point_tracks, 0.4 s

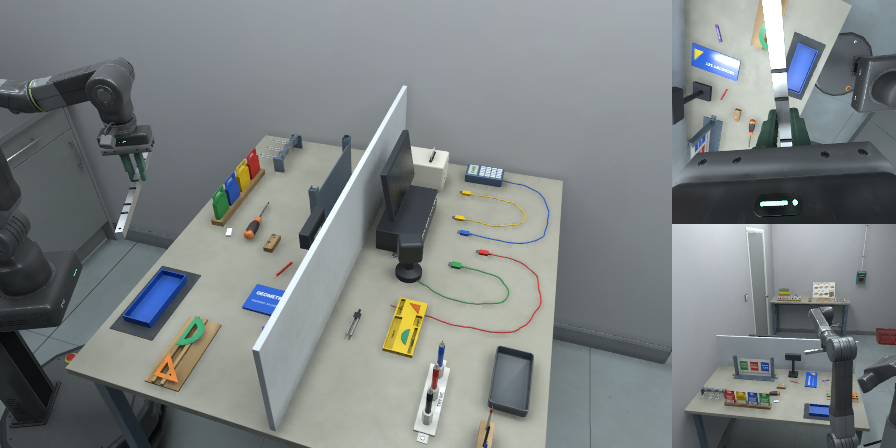R -471 -117 1297, 4 76 64, -100 9 -4, 15. Base. Camera 1162, -4 -77 -64
0: (122.3, 129.9, 1.220)
1: (144.6, 173.4, 1.298)
2: (129.6, 174.6, 1.297)
base: (0.000, 0.000, 0.000)

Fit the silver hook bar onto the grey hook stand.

0: (122.5, 129.8, 1.220)
1: (141.5, 173.6, 1.298)
2: (133.0, 174.3, 1.297)
base: (0.049, 0.119, -0.082)
